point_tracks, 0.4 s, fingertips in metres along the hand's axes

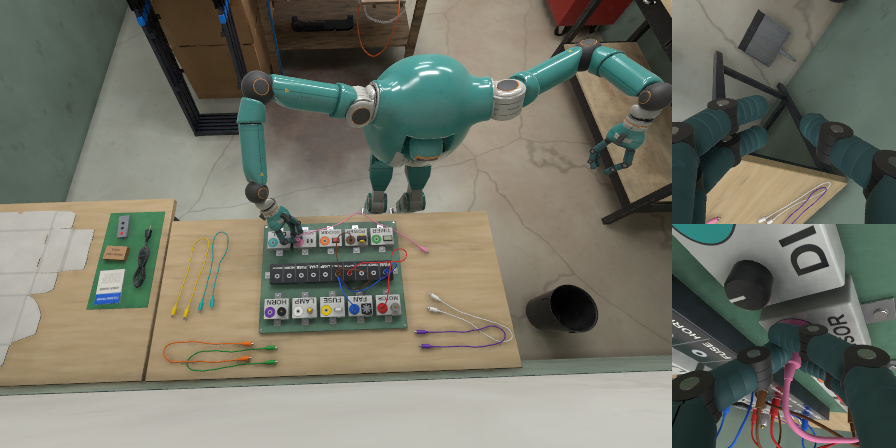R -147 55 1133, 42 66 63, 41 -75 52, 0, tips 0 -3 142, 12 -2 143, -12 16 147. L 862 -185 1030, 1 67 75, 54 63 -56, 21, tips 0 19 146, 12 -18 147, -12 -18 147. Base. Camera 1951, -1 -38 -93
0: (275.7, 215.8, 1.058)
1: (292.4, 240.6, 1.128)
2: (295.1, 236.3, 1.139)
3 thumb: (0.000, -0.003, 0.142)
4 index: (0.012, -0.002, 0.143)
5 middle: (-0.012, 0.016, 0.147)
10: (626.8, 133.4, 0.940)
11: (608.0, 169.2, 1.018)
12: (595.4, 162.6, 1.041)
13 thumb: (0.000, 0.019, 0.146)
14 index: (0.012, -0.018, 0.147)
15 middle: (-0.012, -0.018, 0.147)
base: (0.000, 0.000, 0.000)

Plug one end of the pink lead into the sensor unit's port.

0: (275.9, 215.6, 1.056)
1: (292.5, 240.5, 1.127)
2: (295.2, 236.1, 1.137)
3 thumb: (0.000, 0.019, 0.127)
4 index: (0.012, -0.016, 0.134)
5 middle: (-0.012, -0.011, 0.134)
10: (626.8, 133.5, 0.939)
11: (608.1, 169.3, 1.017)
12: (595.4, 162.7, 1.040)
14 index: (0.012, -0.019, 0.147)
